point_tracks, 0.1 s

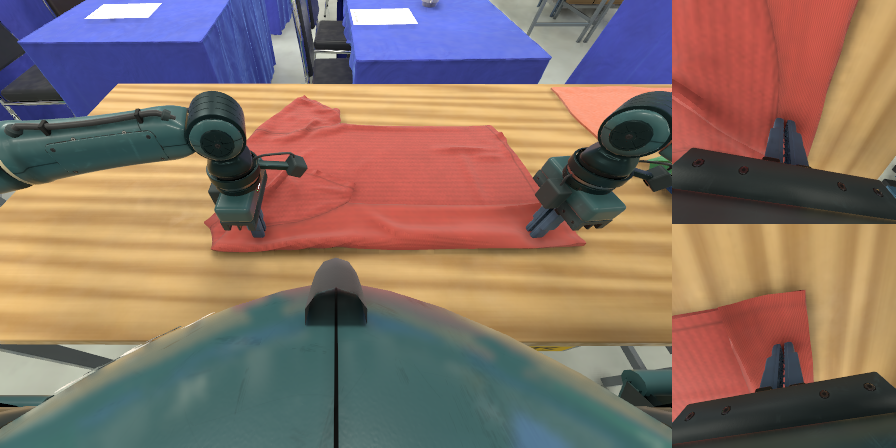R 362 8 485, 1 60 80, 10 80 -60, 4. L -139 8 486, 0 59 81, -1 81 -59, 4. Base. Head 0 54. Camera 1214, 0 -59 -81
0: (585.2, 178.8, 0.389)
1: (532.7, 222.3, 0.492)
2: (539.9, 233.1, 0.478)
10: (238.3, 179.8, 0.389)
11: (256.3, 233.1, 0.479)
12: (258.7, 222.2, 0.493)
base: (0.000, 0.000, 0.000)
head: (0.000, 0.943)

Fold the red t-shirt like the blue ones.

0: (590.7, 189.1, 0.378)
1: (535.6, 231.0, 0.482)
2: (544.1, 243.7, 0.466)
10: (235.5, 189.5, 0.380)
11: (254.1, 243.0, 0.469)
12: (256.9, 230.2, 0.485)
head: (0.002, 0.942)
